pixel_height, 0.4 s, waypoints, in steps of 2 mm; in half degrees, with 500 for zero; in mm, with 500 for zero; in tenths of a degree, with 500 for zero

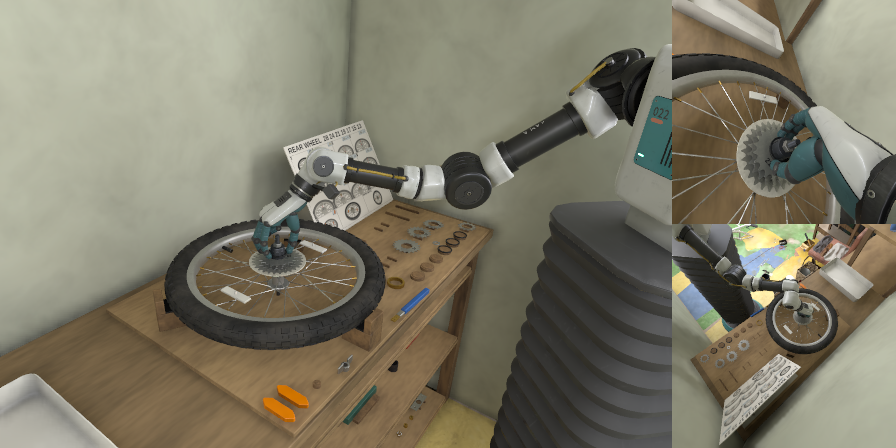R -110 551 948, -2 100 -2, -91 -3 -41, 36, tips 15 21 124, 23 72 126, 7 73 125, -10 43 56, -22 42 51. Base. Camera 1477, 2 45 89, 100 -4 0

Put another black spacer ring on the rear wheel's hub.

R278249463500500500516t501492500i500509500m500509500r501497503l501497503 B500500500
